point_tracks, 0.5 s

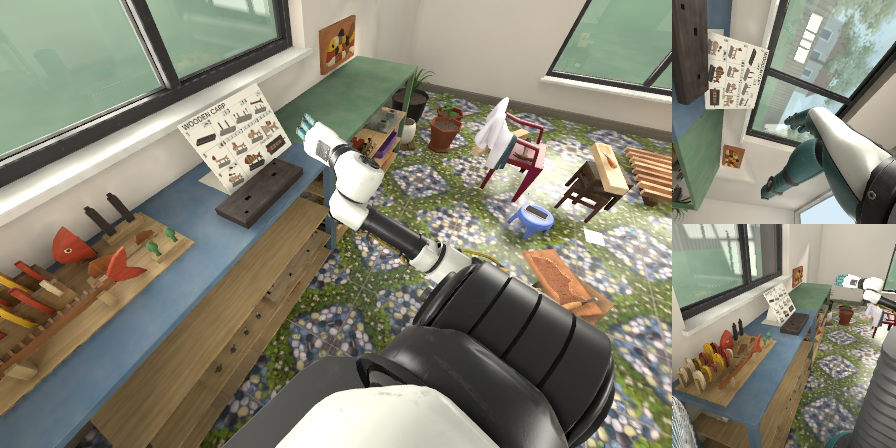R -22 -216 669, 18 -56 81, -95 -31 0, 96, tips 15 -12 123, 21 106 124, 4 106 125, -13 107 122, -28 104 102. Base. Head -43 49. Camera 740, 0 -65 -76
0: (315.0, 153.7, 0.572)
1: (348.3, 144.4, 0.669)
2: (304.6, 130.4, 0.670)
3: (0.015, -0.012, 0.123)
4: (0.021, 0.106, 0.124)
5: (0.004, 0.106, 0.125)
6: (-0.013, 0.107, 0.122)
7: (-0.028, 0.104, 0.102)
base: (0.000, 0.000, 0.000)
head: (-0.750, 0.855)

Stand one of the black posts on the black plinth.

0: (329.6, 160.4, 0.624)
1: (352.7, 192.7, 0.723)
2: (322.9, 167.7, 0.755)
